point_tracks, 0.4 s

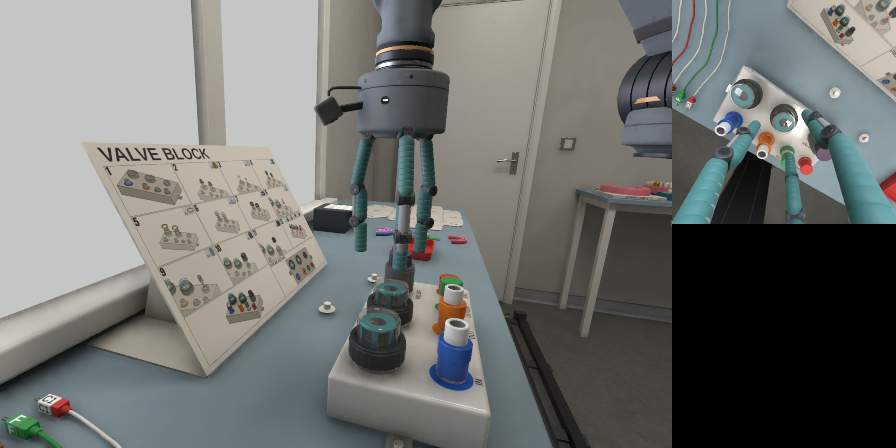R 72 29 417, -2 97 22, -87 -13 49, 74. Camera 269, 3 -97 -22
0: (398.0, 148.2, 0.390)
1: (429.8, 252.8, 0.394)
2: (358.6, 240.7, 0.440)

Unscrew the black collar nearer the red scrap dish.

0: (396.0, 195.8, 0.404)
1: (421.2, 300.8, 0.396)
2: (363.8, 277.5, 0.464)
